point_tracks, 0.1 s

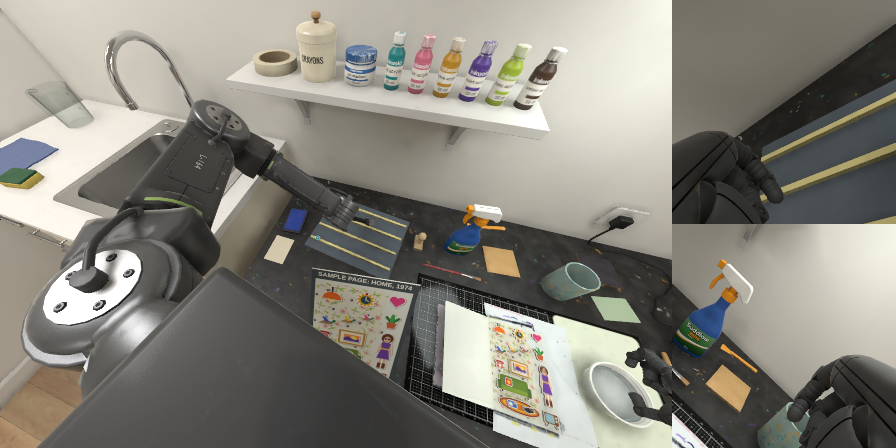R 493 261 378, 7 32 94, 24 -93 30, 22, tips 14 15 90, 14 63 92, 6 37 62, -8 34 55, -18 33 50. L 31 -5 737, 0 58 81, -7 81 -58, 14, tips 14 -20 91, 14 -59 91, 6 -36 62, -8 -34 56, -18 -33 50. Base. Head 31 54. Camera 694, 0 -58 -81
0: (744.4, 411.1, 0.265)
1: (628.8, 391.8, 0.372)
2: (625.2, 363.7, 0.385)
3: (0.014, 0.015, 0.090)
4: (0.014, 0.063, 0.092)
5: (0.006, 0.037, 0.062)
6: (-0.008, 0.034, 0.055)
7: (-0.018, 0.033, 0.050)
10: (345.7, 196.8, 0.639)
11: (344.2, 225.9, 0.727)
12: (344.6, 217.4, 0.747)
13: (0.014, -0.020, 0.091)
14: (0.014, -0.059, 0.091)
15: (0.006, -0.036, 0.062)
16: (-0.008, -0.034, 0.056)
17: (-0.018, -0.033, 0.050)
base: (0.000, 0.000, 0.000)
head: (0.549, 0.950)

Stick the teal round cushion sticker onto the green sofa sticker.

0: (744.2, 410.8, 0.265)
1: (628.8, 391.8, 0.372)
2: (625.1, 363.4, 0.385)
10: (327.4, 202.2, 0.651)
11: (326.9, 230.0, 0.739)
12: (329.8, 221.8, 0.758)
16: (-0.008, -0.034, 0.055)
head: (0.548, 0.949)
